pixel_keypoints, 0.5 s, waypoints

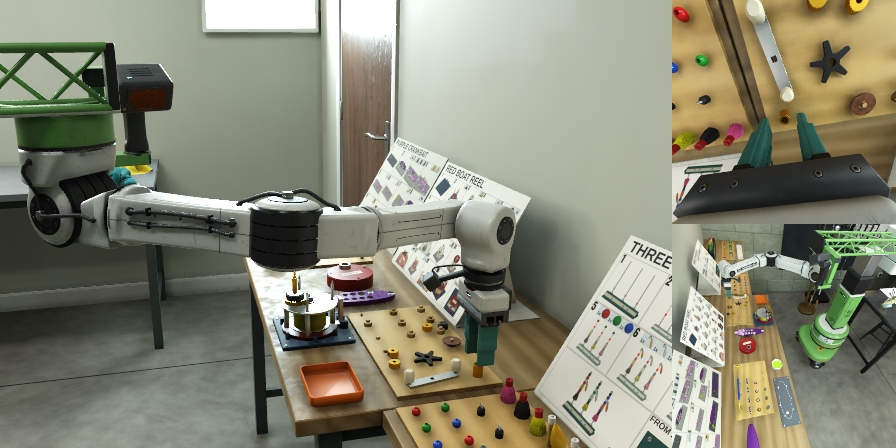R 245 219 1091, 1 96 27, -23 -26 94, 37. Base. Camera 564, -1 -96 -27

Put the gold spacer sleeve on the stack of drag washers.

R644614508647720511634700504 B500500500
